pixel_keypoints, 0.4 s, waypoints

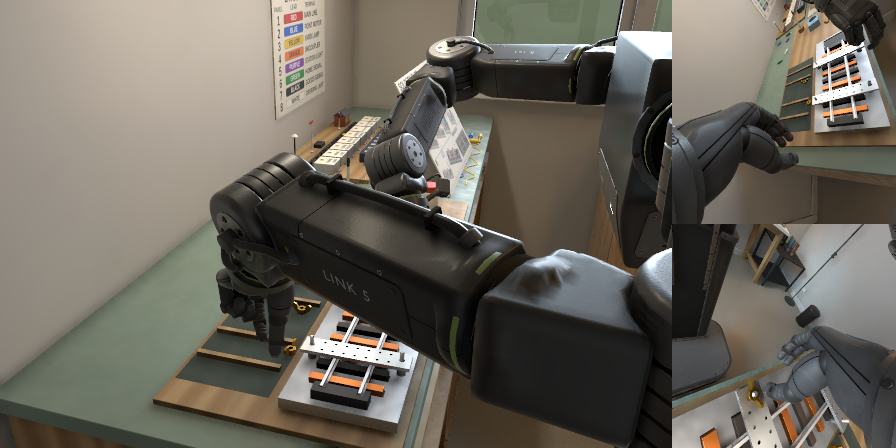R 129 106 838, 0 91 41, 31 39 -87, 36, tips 15 16 104, 20 64 105, 6 64 105, -9 33 56, -18 33 50. L -64 113 586, 0 92 40, 31 38 -87, 16, tips 13 -25 105, 20 -53 105, 5 -53 105, -9 -34 55, -18 -33 50. Base. Camera 514, 0 -91 -41

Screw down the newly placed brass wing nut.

R591494536578590535595620532t498499500i500500500m500500500r500500500l500500500 L429504500t500500500i500500500m500500500r500500499l499500499 B500500500
